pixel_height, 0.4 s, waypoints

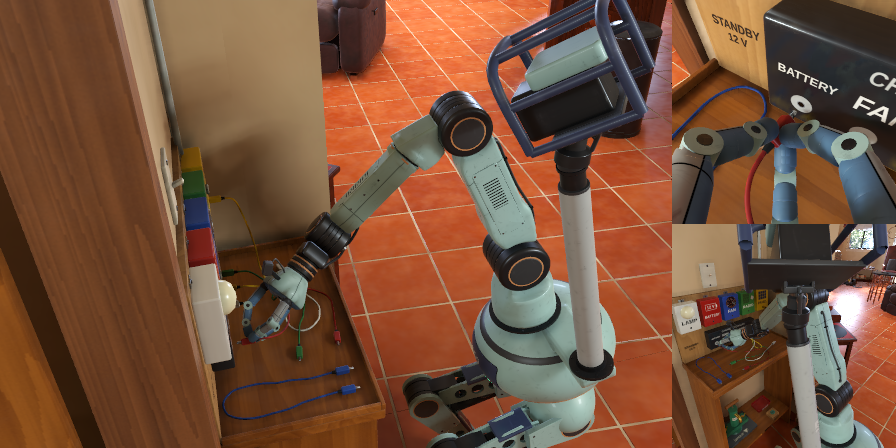R -212 884 955, -62 50 -61, -45 41 79, 4, tips 0 -13 146, 4 2 144, -10 7 146. Base. Camera 966, -3 55 83, 100 5 0

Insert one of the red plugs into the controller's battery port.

R249333083500500501496t499515492i499500500m515483487
